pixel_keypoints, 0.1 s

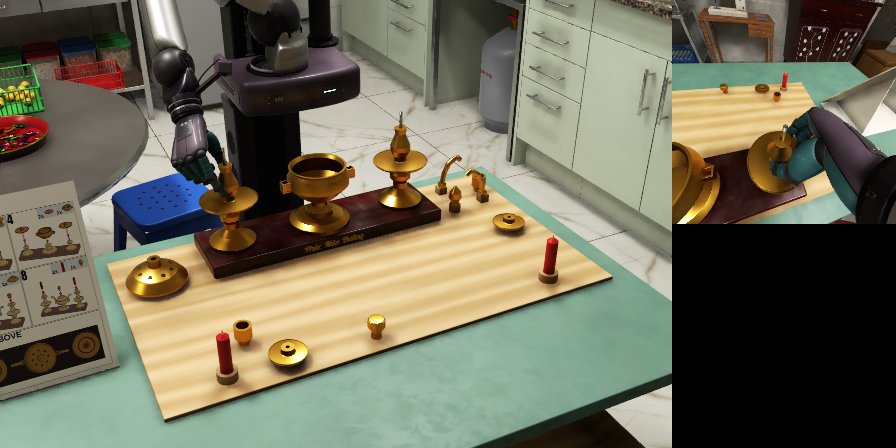R -203 -72 1425, 49 78 38, -15 51 -84, 20, tips 16 21 124, 15 67 126, 6 45 63, -10 43 55, -22 42 51. Base. Camera 809, -3 -86 -50

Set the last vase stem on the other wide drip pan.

R352357500391434495386443504t500504499i500496499m500500500r500500500l500500500 B500500500
